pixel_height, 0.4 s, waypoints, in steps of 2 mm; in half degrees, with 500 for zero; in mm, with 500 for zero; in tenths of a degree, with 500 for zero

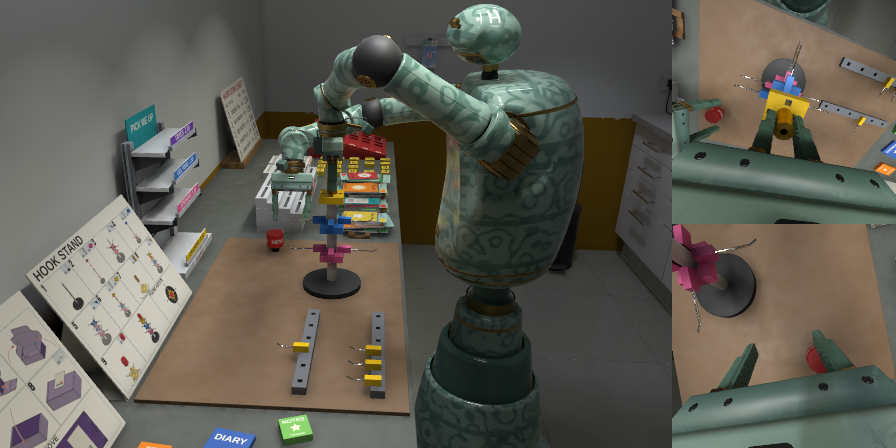R -122 617 1545, -2 90 -43, -100 0 5, 77. L -7 463 1378, 0 100 -1, 2 -1 -100, 24. Base. Camera 1549, 0 38 92, 100 0 0

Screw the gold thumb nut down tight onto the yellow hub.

R290216466 L331183543499581499494 B500500500
